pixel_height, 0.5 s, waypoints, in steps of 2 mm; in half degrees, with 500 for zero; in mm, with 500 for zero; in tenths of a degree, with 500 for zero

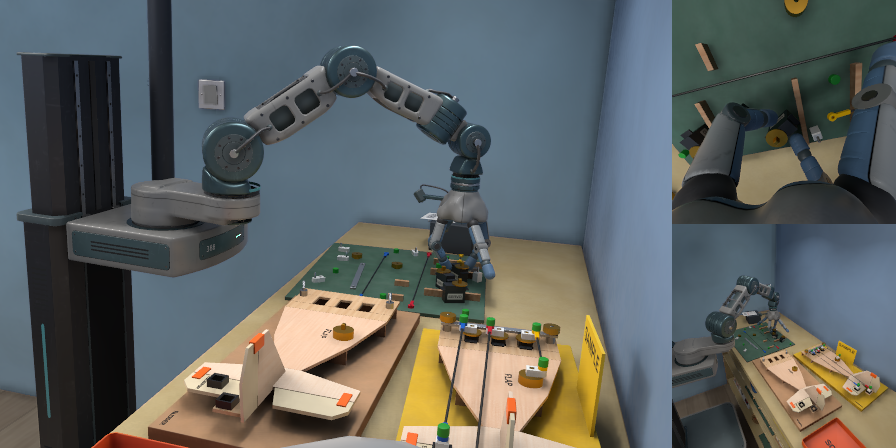R 276 406 1353, 0 100 0, 95 0 31, 30, tips 0 -25 157, 125 0 138, 0 25 157, -125 0 138. Base. Camera 1254, 1 24 97, 100 -4 0

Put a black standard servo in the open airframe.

R457262424499499500489t500506500i499500501m500493500r501500501
